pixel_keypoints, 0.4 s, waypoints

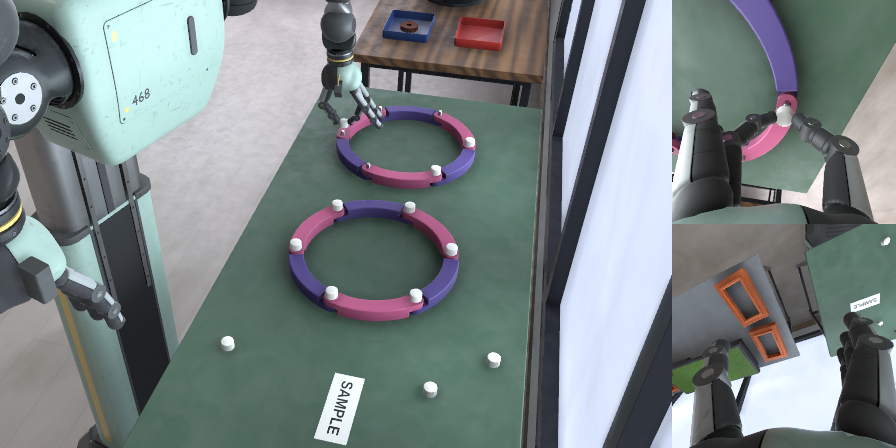R -269 118 642, -1 78 63, 52 -53 67, 126, tips 0 -75 145, 23 74 147, 0 74 147, -23 74 147. L 18 -249 1700, 6 78 62, -99 -5 15, 15, tips 0 18 144, 23 -86 142, 0 -15 146, -23 -83 144. Base. Camera 934, 1 -78 -62

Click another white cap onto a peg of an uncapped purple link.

R162544500 L502281502501349502510349503t500489496i500497498m500516494r500495496 B500500500
